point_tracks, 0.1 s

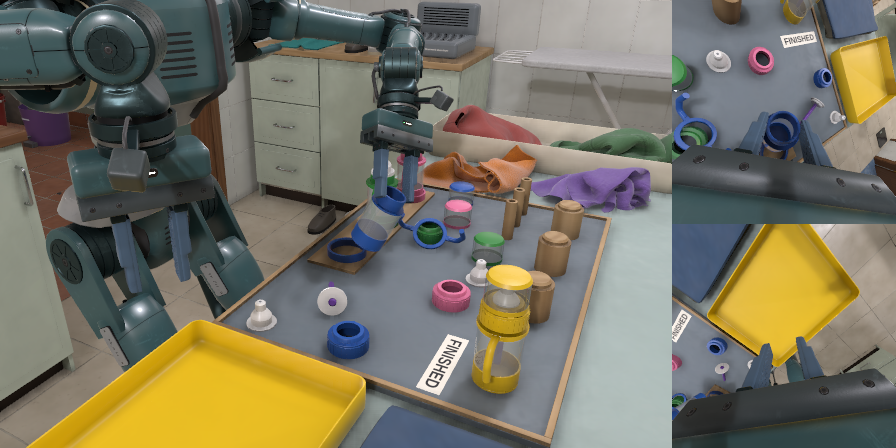R -168 45 543, 0 90 44, -89 20 -41, 34. L 92 -49 902, -6 99 -15, -85 -13 -51, 43. Base. Camera 1291, 0 -90 -43
0: (137.5, 148.9, 0.491)
1: (185.5, 263.8, 0.554)
2: (127.3, 277.3, 0.532)
10: (397.2, 118.1, 0.920)
11: (377.2, 188.3, 0.886)
12: (409.2, 194.8, 0.918)
base: (0.000, 0.000, 0.000)

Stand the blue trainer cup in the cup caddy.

0: (137.5, 149.2, 0.491)
1: (185.4, 264.0, 0.554)
2: (127.3, 277.5, 0.532)
10: (388.6, 115.6, 0.928)
11: (368.6, 184.5, 0.895)
12: (399.7, 190.4, 0.915)
